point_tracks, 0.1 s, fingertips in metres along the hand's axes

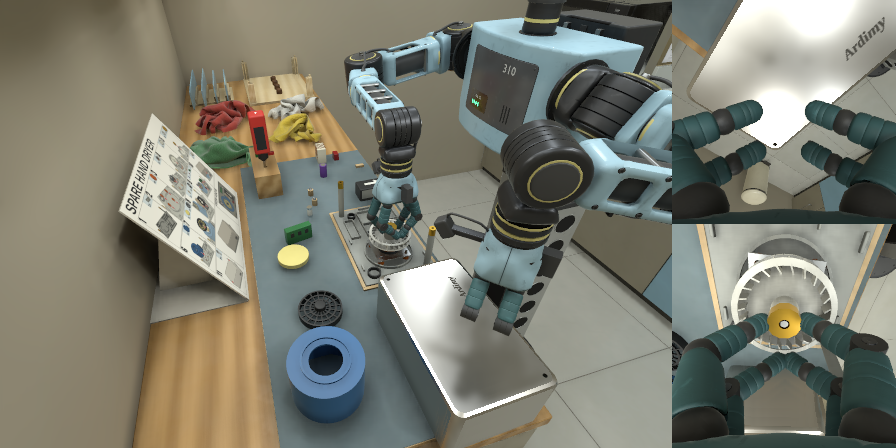R 123 13 758, 7 84 54, 93 -25 27, 20, tips 18 -18 130, 19 18 131, -19 6 126, -19 -5 126. L 206 115 486, 3 78 62, 53 -54 66, 28, tips 19 22 110, 19 -22 109, -19 -22 109, -19 22 109. Base. Camera 1440, -3 -79 -62
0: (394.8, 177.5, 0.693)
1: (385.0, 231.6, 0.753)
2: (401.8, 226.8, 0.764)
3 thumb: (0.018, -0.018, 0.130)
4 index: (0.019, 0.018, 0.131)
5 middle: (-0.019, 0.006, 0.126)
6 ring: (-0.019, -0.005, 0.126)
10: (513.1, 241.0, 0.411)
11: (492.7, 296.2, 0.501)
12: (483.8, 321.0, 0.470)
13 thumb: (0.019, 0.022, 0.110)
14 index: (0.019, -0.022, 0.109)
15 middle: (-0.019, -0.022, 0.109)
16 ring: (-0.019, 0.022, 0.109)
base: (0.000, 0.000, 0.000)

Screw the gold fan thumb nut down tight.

0: (394.6, 177.8, 0.692)
1: (386.3, 230.7, 0.755)
2: (397.5, 229.0, 0.759)
3 thumb: (0.019, 0.000, 0.123)
4 index: (0.021, -0.010, 0.117)
5 middle: (-0.019, -0.007, 0.119)
6 ring: (-0.019, 0.008, 0.119)
10: (513.2, 241.3, 0.411)
11: (492.7, 296.4, 0.501)
12: (483.9, 321.2, 0.470)
13 thumb: (0.019, 0.023, 0.109)
14 index: (0.019, -0.023, 0.109)
15 middle: (-0.019, -0.022, 0.108)
16 ring: (-0.019, 0.022, 0.108)
